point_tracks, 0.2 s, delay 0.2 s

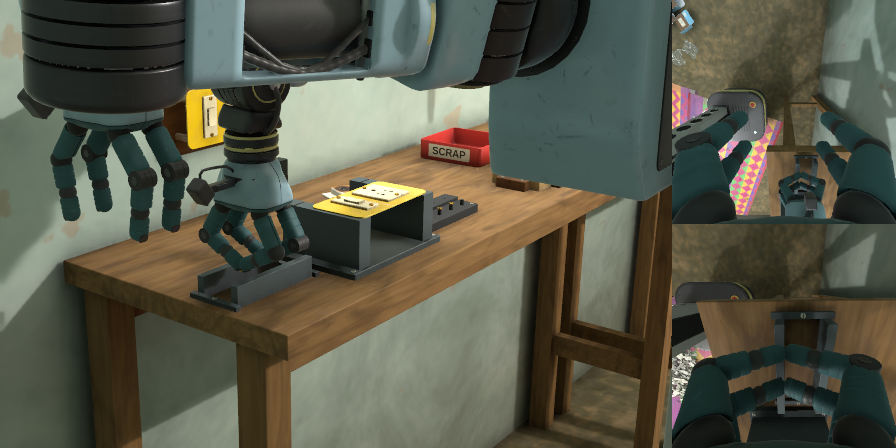R -92 54 1150, 0 95 31, -79 -19 59, 0, tips 19 -5 109, 19 7 110, -19 6 108, -19 -6 108. L -194 -11 915, 0 95 30, -78 -19 59, 75, tips 19 46 131, 19 -45 131, -19 -45 131, -19 45 131. Base. Camera 434, 0 -95 -31
0: (250.8, 168.3, 1.113)
1: (260.0, 273.2, 1.144)
2: (246.9, 269.3, 1.156)
3: (0.019, -0.005, 0.109)
4: (0.019, 0.007, 0.110)
5: (-0.019, 0.006, 0.108)
6: (-0.019, -0.006, 0.108)
10: (110.7, 77.4, 0.879)
11: (85.6, 201.1, 0.943)
12: (155.1, 220.3, 0.887)
13: (0.019, 0.046, 0.131)
14: (0.019, -0.045, 0.131)
15: (-0.019, -0.045, 0.131)
16: (-0.019, 0.045, 0.131)
base: (0.000, 0.000, 0.000)

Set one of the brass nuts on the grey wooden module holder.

0: (254.2, 177.5, 1.115)
1: (262.6, 281.9, 1.146)
2: (249.5, 277.8, 1.158)
3: (0.019, -0.001, 0.106)
4: (0.019, 0.000, 0.105)
5: (-0.019, 0.001, 0.104)
6: (-0.019, 0.000, 0.104)
10: (110.9, 77.3, 0.879)
11: (85.6, 201.0, 0.943)
12: (155.5, 220.3, 0.887)
14: (0.019, -0.046, 0.131)
15: (-0.019, -0.046, 0.131)
16: (-0.019, 0.046, 0.131)
